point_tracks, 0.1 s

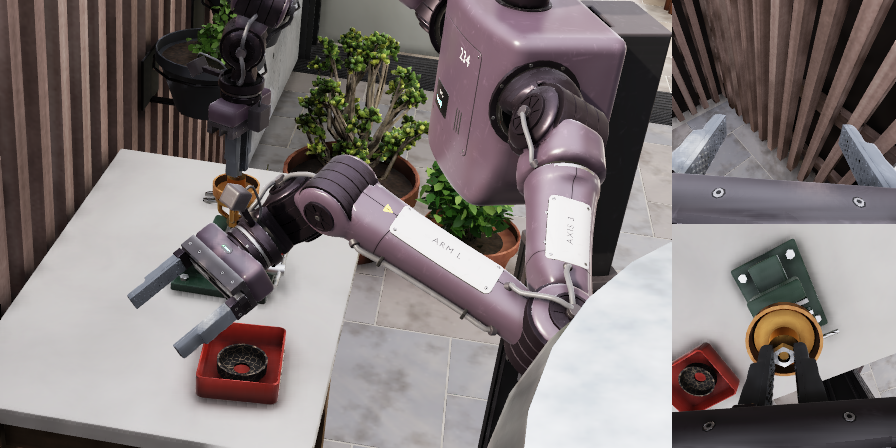R -157 -93 1727, -9 85 51, 47 -41 78, 16. L -198 110 1240, -75 62 -25, -60 -46 66, 98. Base. Camera 1839, 9 -85 -51
0: (239.8, 95.5, 1.666)
1: (229.8, 168.8, 1.713)
2: (242.2, 160.3, 1.742)
10: (242.2, 253.3, 1.270)
11: (136.8, 293.1, 1.279)
12: (187.6, 346.6, 1.201)
base: (0.000, 0.000, 0.000)

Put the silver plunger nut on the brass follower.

0: (240.3, 96.2, 1.666)
1: (231.2, 166.4, 1.722)
2: (242.0, 163.8, 1.733)
10: (242.0, 253.2, 1.270)
11: (136.6, 293.0, 1.279)
12: (187.5, 346.5, 1.202)
